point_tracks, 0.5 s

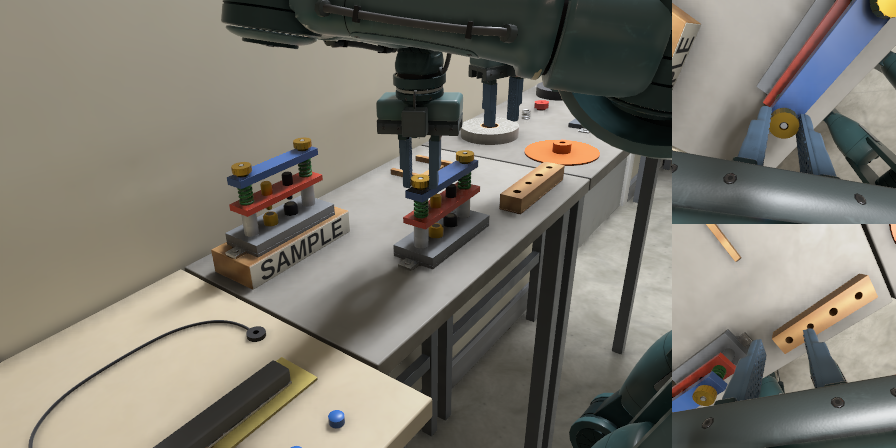R 286 -186 999, 7 89 45, 90 -26 35, 39. L 122 -65 835, 8 89 45, 95 7 -31, 26. Base. Camera 456, -7 -89 -45
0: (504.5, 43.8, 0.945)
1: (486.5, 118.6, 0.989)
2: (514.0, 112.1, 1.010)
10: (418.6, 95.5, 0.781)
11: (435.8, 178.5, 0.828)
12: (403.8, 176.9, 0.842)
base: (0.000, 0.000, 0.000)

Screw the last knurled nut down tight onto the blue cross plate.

0: (504.6, 43.8, 0.945)
1: (486.6, 118.6, 0.989)
2: (514.1, 112.1, 1.010)
10: (419.0, 95.6, 0.780)
11: (439.2, 175.7, 0.836)
12: (400.6, 179.9, 0.833)
